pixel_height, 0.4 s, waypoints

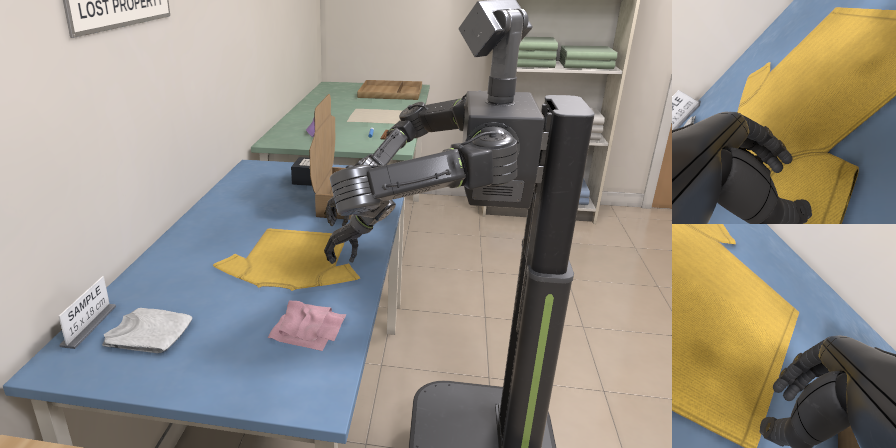R -2 770 1652, 0 100 0, -95 0 31, 24, tips 12 21 104, 18 58 106, 4 58 105, -11 59 102, -23 60 92. L 10 769 1419, -1 100 0, 98 1 -19, 36, tips 12 -15 104, 17 -64 105, 4 -63 105, -10 -64 102, -23 -65 91. Base. Camera 821, 0 42 91, 100 1 0

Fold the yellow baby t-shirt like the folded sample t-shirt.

R337232014500500501500t500500500i500500499m500500499r500500500l500500500 L342268015500499500501t500500500i500500500m500500500r500500500l500500500 B500500500
